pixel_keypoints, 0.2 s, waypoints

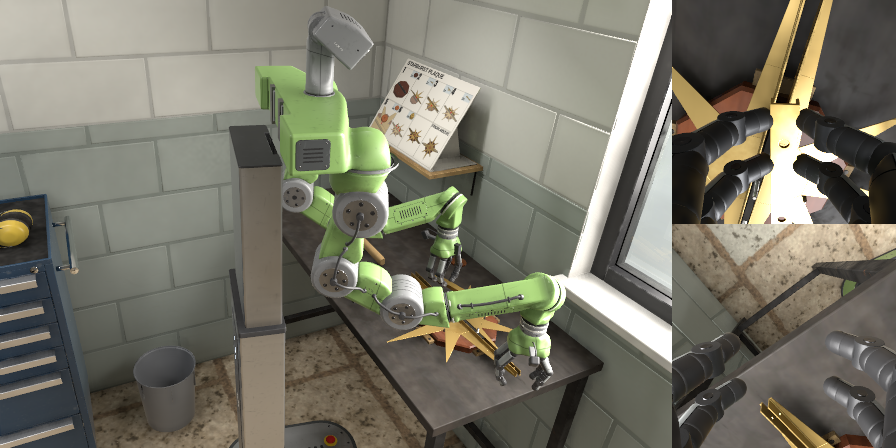R 438 369 1333, -5 87 48, -99 -12 11, 58, tips 19 -37 147, 18 37 147, -18 37 146, -18 -37 146. L 326 166 1687, 0 90 44, 75 -29 59, 14, tips 18 15 145, 18 -15 146, -18 -15 146, -18 15 146. Base. Camera 1864, 5 -88 -48

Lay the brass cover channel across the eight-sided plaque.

R691670500698732499662724500t500500500i500500500m500500500r500500500 L609540489607591485602594492t500487495i500520491m500521490r500479491 B500500500
